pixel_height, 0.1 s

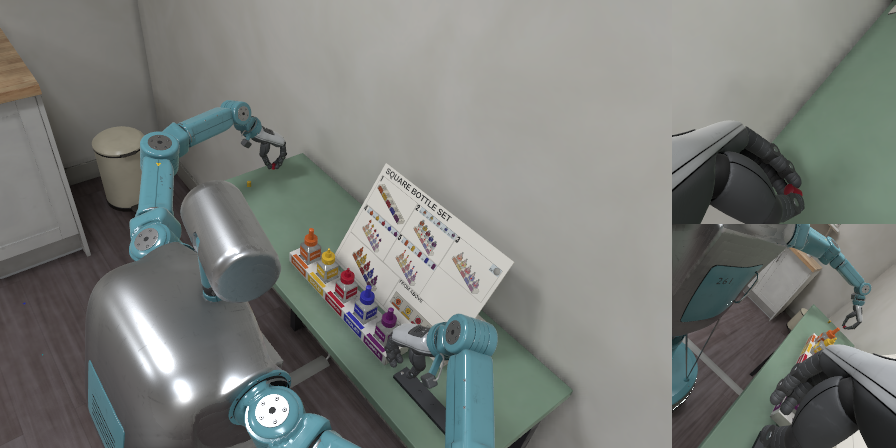R 189 940 653, 0 100 0, -61 -1 79, 21, tips 15 29 124, 24 65 125, 7 65 126. L -132 1027 1432, 0 100 0, -90 0 -44, 4, tips 16 -36 123, 24 -55 125, 7 -56 124. Base. Camera 1092, 4 66 75, 100 -6 0

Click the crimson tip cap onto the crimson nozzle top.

R402365151500500500501t500501500i500500500m500500500 L277165088500500500496t501490497i499504499m500504498 B500500500
